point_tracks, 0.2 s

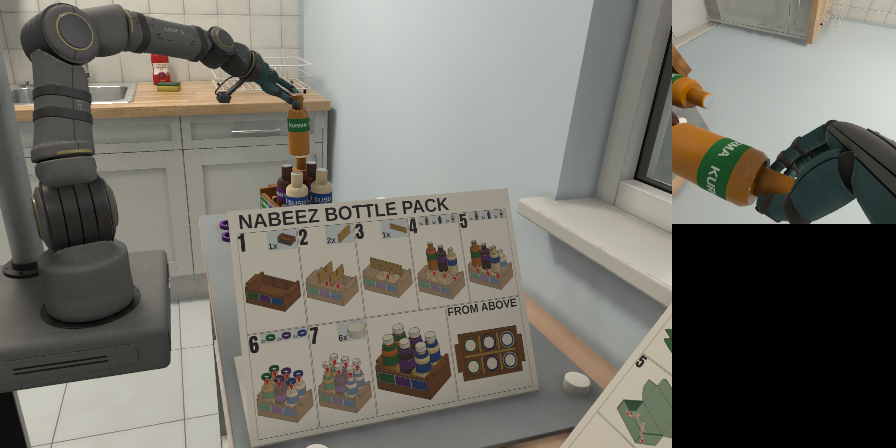R -89 -274 1207, 80 57 18, 6 -39 92, 20, tips 13 21 105, 18 53 106, 4 53 105. Base. Camera 540, 2 -92 -39
0: (250.2, 66.8, 1.184)
1: (293.8, 101.8, 1.188)
2: (296.2, 98.6, 1.225)
3: (0.013, 0.021, 0.105)
4: (0.018, 0.053, 0.106)
5: (0.004, 0.053, 0.105)
base: (0.000, 0.000, 0.000)

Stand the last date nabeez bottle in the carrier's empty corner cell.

0: (232.6, 82.6, 1.234)
1: (276.2, 114.5, 1.255)
2: (276.8, 112.4, 1.277)
3: (0.014, 0.042, 0.098)
4: (0.017, 0.039, 0.101)
5: (0.004, 0.048, 0.102)
